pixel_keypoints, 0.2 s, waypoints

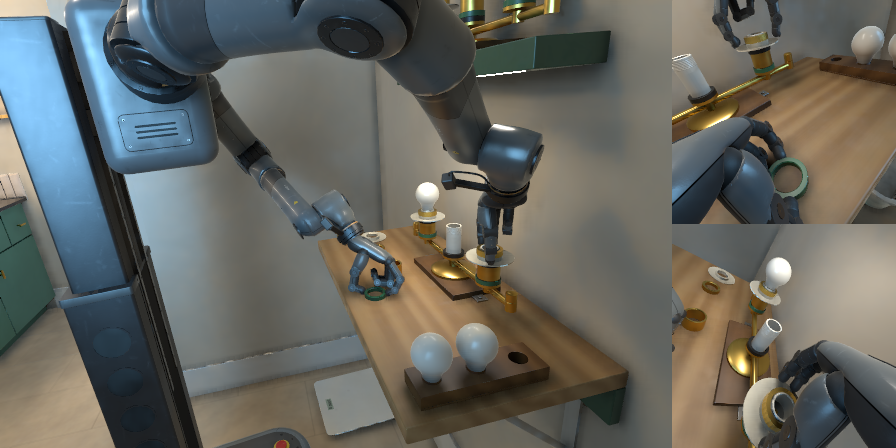R 288 44 704, 8 94 33, 31 -34 89, 64, tips 16 7 123, 27 87 124, 6 87 125, -13 40 66. L 87 157 822, -2 100 -7, -98 -1 18, 26, tips 18 -17 107, 27 -75 109, 6 -44 75, -13 -40 66. Base. Camera 421, -9 -94 -33

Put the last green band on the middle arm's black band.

R654441500652548496649520504t500500500i500501500m500500500r500500500 L539523502532604501546605504t499496500i500502500m500500497r500500497
